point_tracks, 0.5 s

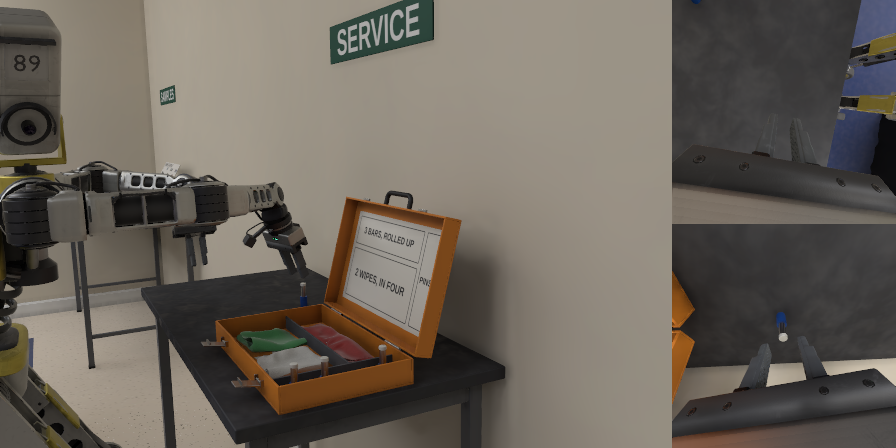R -96 117 1549, 31 87 39, -65 -10 75, 38. L -364 98 1650, 19 96 -18, -91 11 -40, 19. Base. Camera 450, -3 -99 -16
0: (280.1, 228.2, 1.503)
1: (303.9, 271.6, 1.527)
2: (289.8, 268.0, 1.571)
10: (191.4, 216.5, 1.671)
11: (190.9, 260.9, 1.642)
12: (205.4, 259.0, 1.657)
base: (0.000, 0.000, 0.000)

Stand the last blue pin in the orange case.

0: (282.0, 233.3, 1.508)
1: (305.6, 276.5, 1.532)
2: (291.5, 272.7, 1.576)
